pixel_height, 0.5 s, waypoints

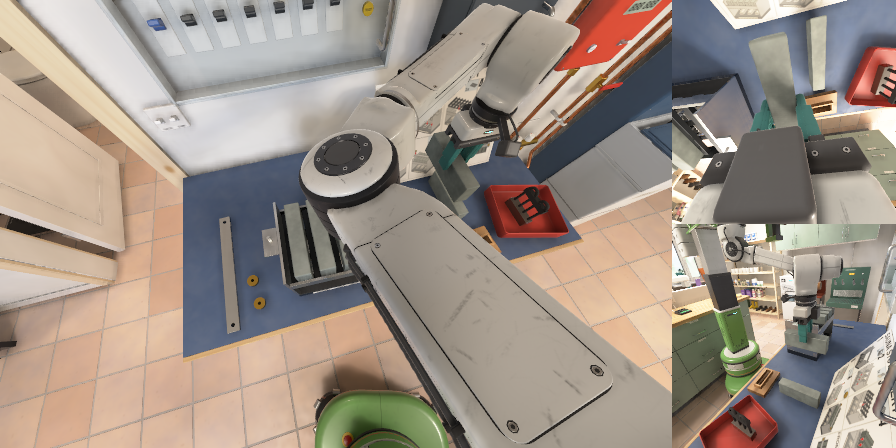R 272 414 346, -1 100 0, 97 0 26, 34. Camera 651, 0 91 41, 100 0 0

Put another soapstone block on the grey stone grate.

R430160307500499500488
